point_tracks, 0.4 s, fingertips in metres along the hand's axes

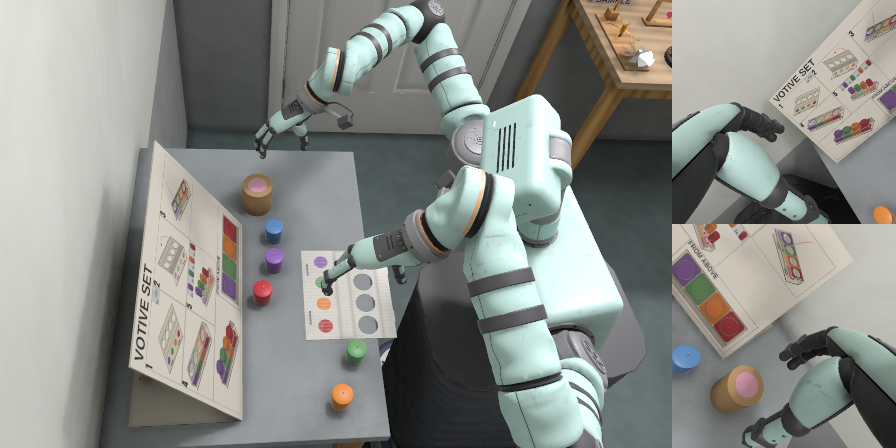R -105 -149 1204, -12 57 81, -96 15 -24, 71, tips 12 -2 105, 20 81 105, 6 81 106. L 39 75 802, -12 58 81, 98 -5 18, 81, tips 13 10 103, 18 -89 104, 3 -90 105. Camera 1881, 12 -58 -81
0: (285.0, 103.7, 1.106)
1: (304.2, 145.3, 1.215)
2: (259.4, 150.7, 1.193)
3 thumb: (0.012, -0.002, 0.105)
4 index: (0.020, 0.081, 0.105)
5 middle: (0.006, 0.081, 0.106)
10: (380.3, 228.0, 0.705)
11: (400.8, 277.4, 0.811)
12: (326.8, 282.2, 0.793)
13 thumb: (0.013, 0.010, 0.103)
14 index: (0.018, -0.089, 0.104)
15 middle: (0.003, -0.090, 0.105)

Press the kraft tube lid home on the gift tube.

done
